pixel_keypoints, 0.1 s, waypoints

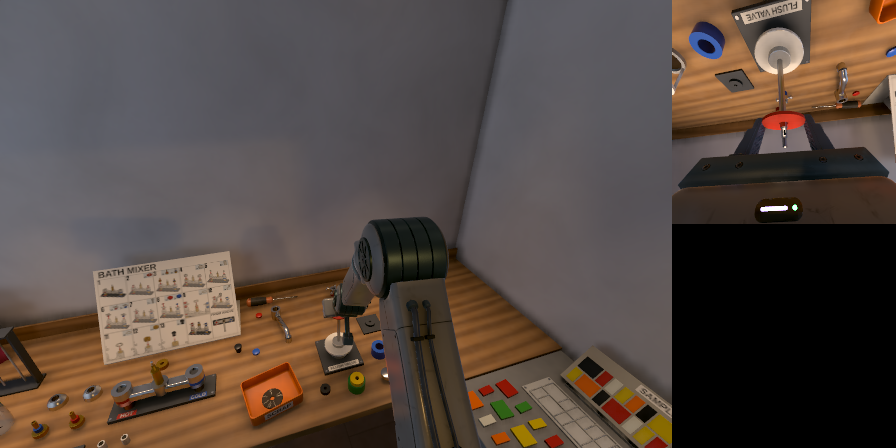R 8 264 911, -12 38 92, -98 8 -16, 56. Base. Camera 839, 0 -89 -45

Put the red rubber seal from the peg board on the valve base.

R507636523512641519491645521 B500500500
